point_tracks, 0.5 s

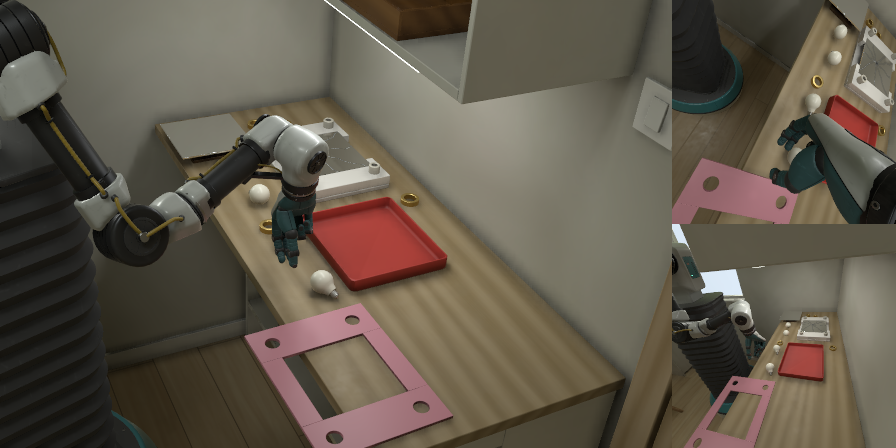R -85 61 1583, 8 98 15, -29 -12 95, 36, tips 15 22 125, 24 72 125, 6 72 125, -10 40 66, -21 39 59. Base. Camera 1033, 6 -83 -55
0: (282.3, 191.2, 1.564)
1: (292.3, 258.9, 1.557)
2: (284.8, 254.0, 1.609)
3: (0.015, 0.022, 0.125)
4: (0.024, 0.072, 0.125)
5: (0.006, 0.072, 0.125)
6: (-0.010, 0.040, 0.066)
7: (-0.021, 0.039, 0.059)
base: (0.000, 0.000, 0.000)

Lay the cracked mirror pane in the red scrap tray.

0: (282.7, 190.5, 1.568)
1: (292.6, 258.0, 1.559)
2: (285.1, 253.2, 1.612)
3: (0.015, 0.021, 0.125)
4: (0.024, 0.073, 0.125)
5: (0.006, 0.072, 0.126)
6: (-0.010, 0.040, 0.067)
7: (-0.021, 0.039, 0.058)
base: (0.058, 0.038, 0.269)
